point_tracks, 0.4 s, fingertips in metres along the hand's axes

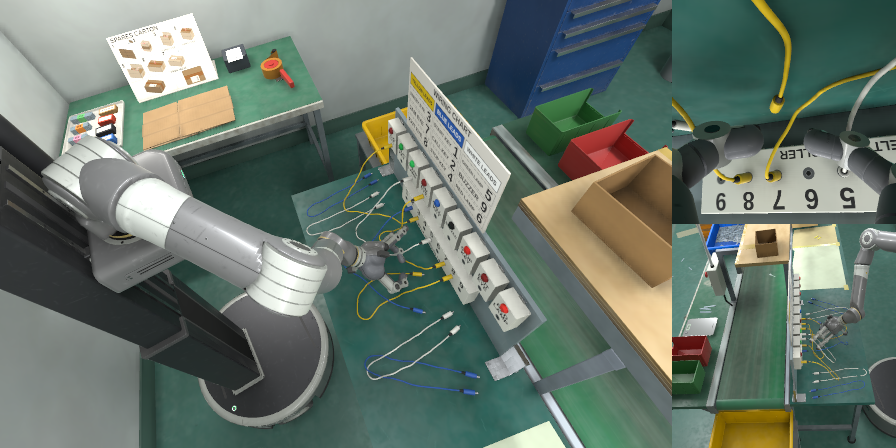R 211 137 1060, 82 24 52, -2 -90 44, 31, tips 0 -28 158, 30 123 159, 0 26 160, -30 122 160. Base. Camera 1781, -13 -54 -83
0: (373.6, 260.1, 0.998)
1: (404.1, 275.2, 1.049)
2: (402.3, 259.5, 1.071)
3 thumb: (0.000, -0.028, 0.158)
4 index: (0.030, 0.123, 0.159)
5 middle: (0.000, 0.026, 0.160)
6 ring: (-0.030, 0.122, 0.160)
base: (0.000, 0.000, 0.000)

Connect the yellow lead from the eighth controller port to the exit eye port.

0: (383.9, 265.8, 1.025)
1: (412.9, 277.8, 1.079)
2: (411.2, 266.2, 1.097)
3 thumb: (0.000, -0.023, 0.158)
4 index: (0.030, 0.124, 0.157)
5 middle: (0.000, 0.018, 0.160)
6 ring: (-0.030, 0.125, 0.156)
base: (0.000, 0.000, 0.001)
